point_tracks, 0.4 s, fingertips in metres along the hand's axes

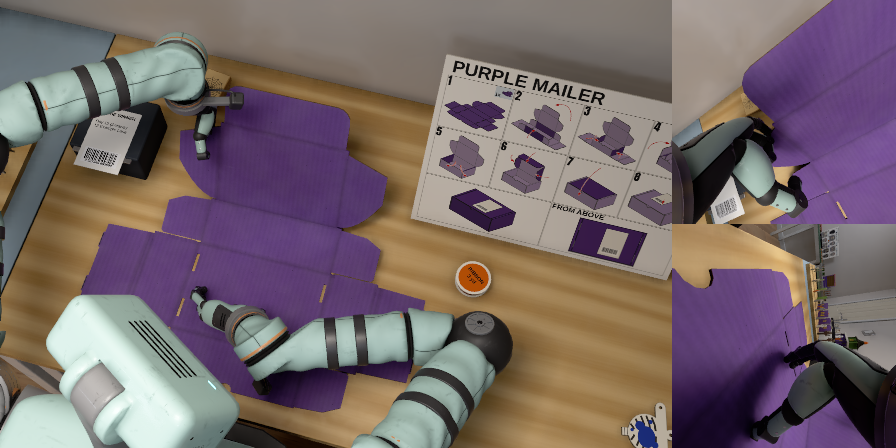R -165 128 1398, 14 -16 98, -96 -28 9, 81, tips 11 -8 102, 18 88 104, 3 90 105. L -197 -112 1369, 2 86 51, -1 51 -86, 35, tips 13 -10 91, 12 -78 91, 1 -37 63. Base. Camera 1346, -1 -39 -92
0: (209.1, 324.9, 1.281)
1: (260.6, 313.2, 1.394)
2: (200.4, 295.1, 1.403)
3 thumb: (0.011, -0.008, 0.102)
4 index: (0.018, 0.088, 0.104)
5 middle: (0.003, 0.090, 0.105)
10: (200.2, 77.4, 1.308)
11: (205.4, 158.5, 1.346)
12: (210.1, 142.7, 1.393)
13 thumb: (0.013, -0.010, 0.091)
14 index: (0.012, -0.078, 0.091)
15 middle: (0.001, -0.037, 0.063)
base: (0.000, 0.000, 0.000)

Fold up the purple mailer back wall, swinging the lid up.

0: (210.1, 324.1, 1.291)
1: (259.4, 312.4, 1.403)
2: (206.3, 296.2, 1.413)
3 thumb: (0.017, -0.006, 0.103)
4 index: (0.021, 0.074, 0.107)
10: (201.0, 77.1, 1.309)
11: (206.5, 155.9, 1.353)
12: (209.9, 144.6, 1.387)
13 thumb: (0.013, -0.011, 0.091)
14 index: (0.016, -0.046, 0.082)
15 middle: (0.004, -0.047, 0.070)
